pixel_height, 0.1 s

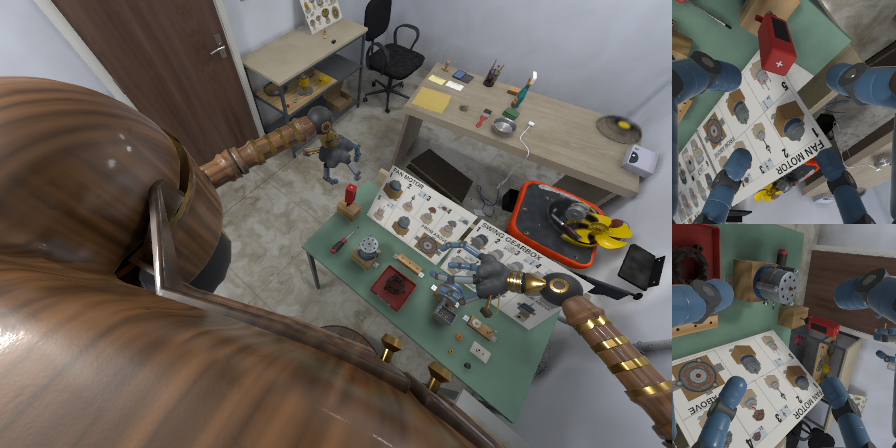R 355 787 264, -69 61 39, -3 -55 83, 116, tips 0 -68 179, 67 0 179, 0 68 179, -67 0 179. L 38 779 683, 32 94 13, -65 12 75, 99, tips 0 60 179, 60 0 179, 0 -60 179, -60 0 179. Base. Camera 1139, 0 88 48, 100 0 0

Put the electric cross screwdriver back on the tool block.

done
